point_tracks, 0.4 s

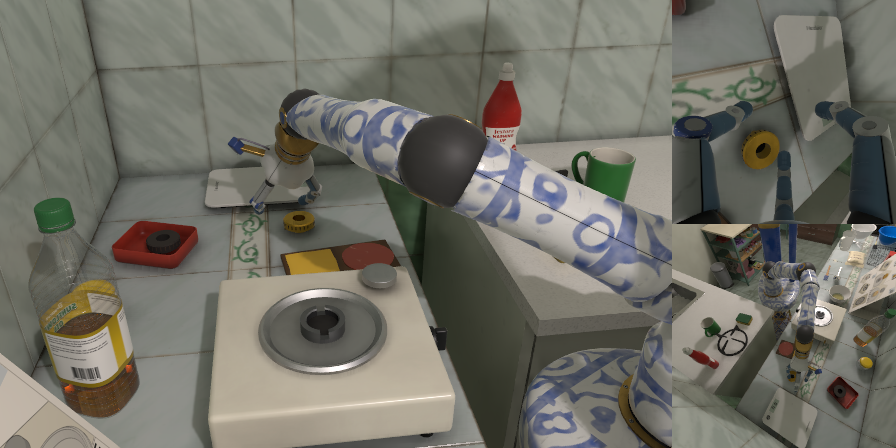R -107 -59 1124, -24 41 88, 63 -62 47, 80, tips 0 -48 147, 41 24 147, -41 24 147. Camera 552, -1 -87 -50
0: (288.2, 158.1, 1.019)
1: (258.2, 207.5, 1.101)
2: (294.7, 175.1, 1.147)
3: (0.000, -0.048, 0.147)
4: (0.041, 0.024, 0.147)
5: (-0.041, 0.024, 0.147)

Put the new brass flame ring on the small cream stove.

0: (303.3, 169.8, 1.024)
1: (273.8, 216.7, 1.111)
2: (312.5, 185.3, 1.153)
4: (0.041, 0.024, 0.146)
